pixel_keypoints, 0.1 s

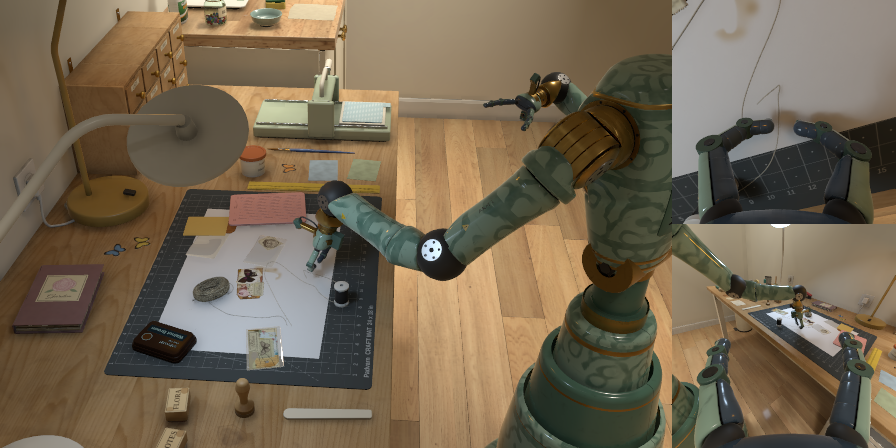R 349 -222 1584, -74 43 -51, -66 -55 51, 83, tips 0 -50 96, 0 49 97. L -40 84 1532, -23 76 61, 46 -47 76, 13, tips 0 12 84, 0 -12 85. Camera 940, 0 -83 -56

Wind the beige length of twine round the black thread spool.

R703308500687356500648320500 L478492505476559502468570506t500501500i500500500
